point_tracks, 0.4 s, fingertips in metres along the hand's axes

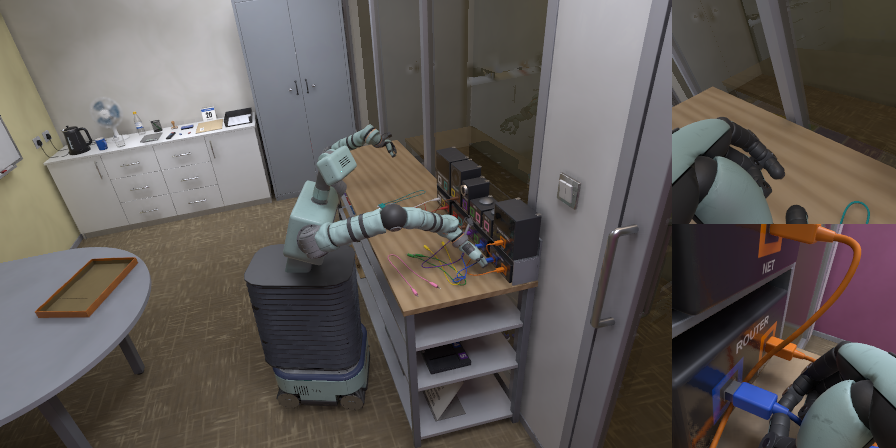R 562 151 1598, 66 60 46, 17 47 -86, 0, tips 15 32 88, 16 44 90, 6 37 59. L 295 -337 2083, 61 74 28, -23 51 -83, 15, tips 14 -20 91, 14 -59 92, 6 -36 62. Base. Camera 1013, -13 -86 -49
0: (467.8, 244.8, 1.543)
1: (483.0, 261.6, 1.606)
2: (485.5, 264.6, 1.589)
3 thumb: (0.015, 0.032, 0.088)
4 index: (0.016, 0.044, 0.090)
5 middle: (0.006, 0.037, 0.059)
10: (380.8, 134.7, 2.050)
11: (394.6, 155.6, 2.069)
12: (395.4, 152.9, 2.098)
13 thumb: (0.014, -0.020, 0.091)
14 index: (0.014, -0.059, 0.092)
15 middle: (0.006, -0.036, 0.062)
base: (0.000, 0.000, 0.000)

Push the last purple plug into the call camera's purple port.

0: (469.8, 243.3, 1.544)
1: (485.0, 260.2, 1.607)
2: (487.5, 263.1, 1.590)
3 thumb: (0.016, 0.036, 0.087)
4 index: (0.017, 0.039, 0.088)
5 middle: (0.006, 0.038, 0.055)
10: (380.6, 134.7, 2.050)
11: (394.6, 155.5, 2.068)
12: (395.3, 152.9, 2.098)
base: (0.000, 0.000, -0.001)
